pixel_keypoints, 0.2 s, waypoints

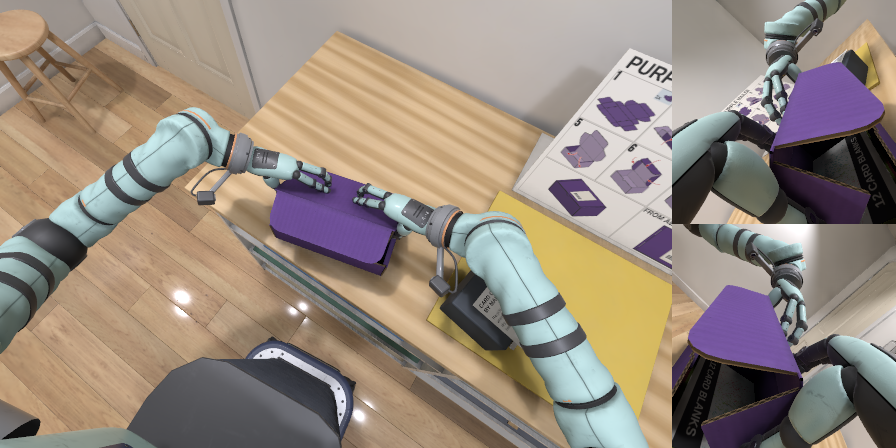R 72 -13 564, -35 9 93, -70 -68 -20, 80, tips 14 -6 104, 17 86 105, 3 86 105. L -57 -61 582, 43 37 82, -90 9 43, 76, tips 12 6 104, 17 -83 106, 4 -84 105. Base. Camera 1440, 1 -38 -93

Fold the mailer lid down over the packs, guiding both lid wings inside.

R580473500558514499521459502t501503501i501499500m500500500 L428394502447454500490444504t501498500i501499500m500500500 B500500500
